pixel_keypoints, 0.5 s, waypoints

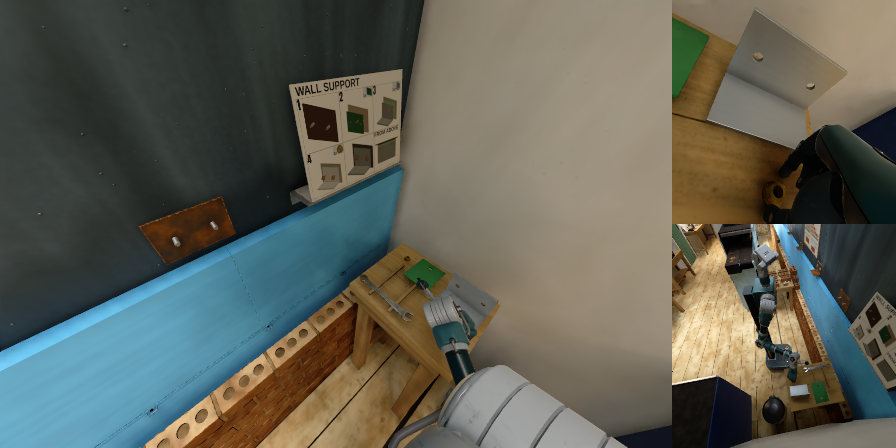R 356 339 726, 0 76 65, 95 -20 23, 18, tips 15 24 125, 15 70 125, 6 44 75, -10 40 66, -21 39 60. Base. Head -32 40. Camera 1542, 0 -77 -64

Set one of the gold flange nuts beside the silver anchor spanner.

R624630503607660505613658499t500509499i500491500m500500500r500500499l500500500 B500500501 E504500
